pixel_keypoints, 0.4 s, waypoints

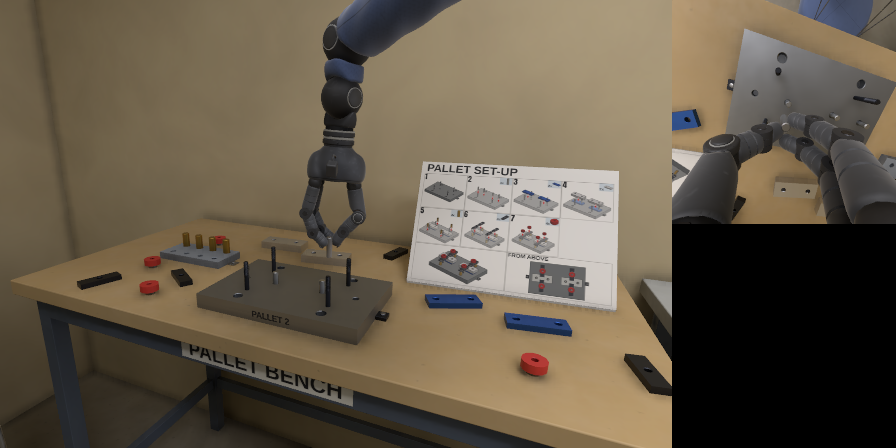R -10 24 814, -8 97 24, -98 -12 15, 0, tips 0 -12 176, 15 13 178, -15 4 175. Base. Camera 1239, 1 -97 -26

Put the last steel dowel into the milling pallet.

R526464470524556470514554470t500505498i500491497m500500500 B500500500
